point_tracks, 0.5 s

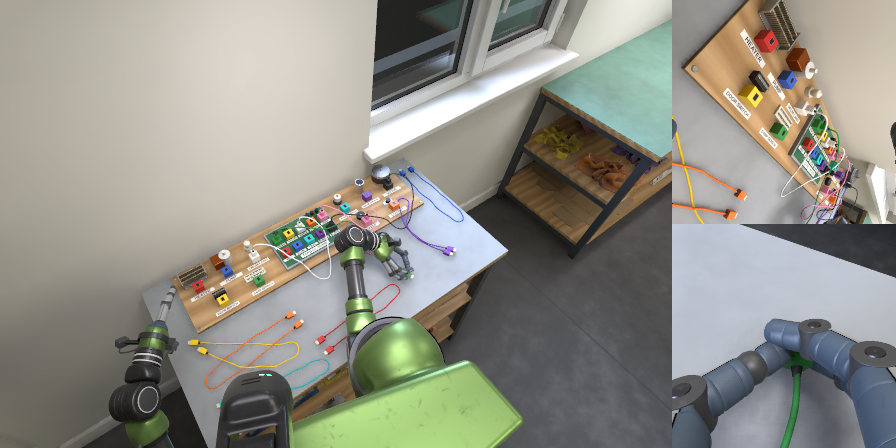R 233 150 1344, 72 67 20, -45 66 -60, 0, tips 0 -3 142, 12 -2 142, -12 20 148. L -415 239 1044, -7 -24 97, 12 -97 -23, 126, tips 0 76 145, 12 -74 147, -12 -74 146. Base. Camera 1995, -2 -61 -79
0: (381.2, 245.0, 1.320)
1: (407.9, 267.0, 1.350)
2: (405.8, 271.5, 1.338)
3: (0.000, -0.003, 0.142)
4: (0.012, -0.002, 0.142)
5: (-0.012, 0.020, 0.148)
10: (153.2, 342.7, 0.928)
11: (171.0, 291.0, 1.027)
12: (169.3, 344.1, 1.061)
13: (0.000, 0.076, 0.145)
14: (0.012, -0.074, 0.147)
15: (-0.012, -0.074, 0.146)
base: (0.000, 0.000, 0.000)

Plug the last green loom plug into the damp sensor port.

0: (370.4, 251.2, 1.257)
1: (398.6, 263.1, 1.318)
2: (397.6, 268.9, 1.310)
3: (0.000, 0.007, 0.137)
4: (0.012, -0.006, 0.140)
5: (-0.012, -0.005, 0.137)
10: (153.1, 342.9, 0.928)
11: (170.9, 291.2, 1.027)
12: (169.2, 344.2, 1.061)
